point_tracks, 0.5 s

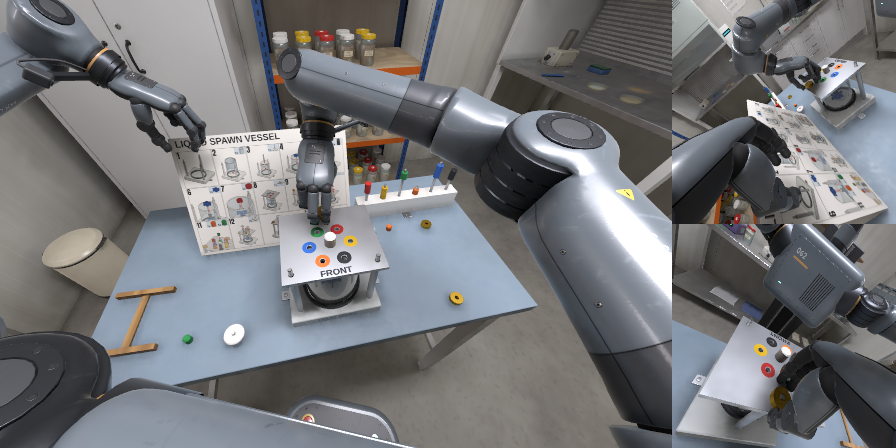R -26 -29 490, -1 72 70, -11 69 -71, 34, tips 17 21 123, 26 72 125, 6 72 125, -13 40 67. L -330 -169 501, 0 67 74, -99 12 -10, 40, tips 16 -18 123, 26 -75 125, 6 -75 125, -13 -40 67. Base. Head 10 48. Camera 541, 0 -67 -74
0: (320.7, 156.0, 0.406)
1: (324.4, 200.8, 0.509)
2: (320.5, 217.7, 0.470)
3: (0.017, 0.021, 0.123)
4: (0.026, 0.072, 0.125)
5: (0.006, 0.072, 0.125)
6: (-0.013, 0.040, 0.067)
10: (145.7, 79.9, 0.412)
11: (164.6, 144.4, 0.498)
12: (194.3, 142.0, 0.504)
13: (0.016, -0.018, 0.123)
14: (0.026, -0.075, 0.125)
15: (0.006, -0.075, 0.125)
16: (-0.013, -0.040, 0.067)
base: (0.000, 0.000, 0.000)
head: (0.179, 0.839)

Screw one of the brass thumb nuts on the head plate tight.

0: (319.9, 156.1, 0.406)
1: (323.6, 202.1, 0.506)
2: (320.3, 216.2, 0.474)
3: (0.017, 0.025, 0.123)
4: (0.026, 0.065, 0.125)
5: (0.006, 0.065, 0.125)
6: (-0.013, 0.040, 0.066)
10: (145.5, 80.1, 0.412)
11: (164.4, 144.6, 0.498)
12: (194.3, 142.1, 0.504)
13: (0.017, -0.018, 0.123)
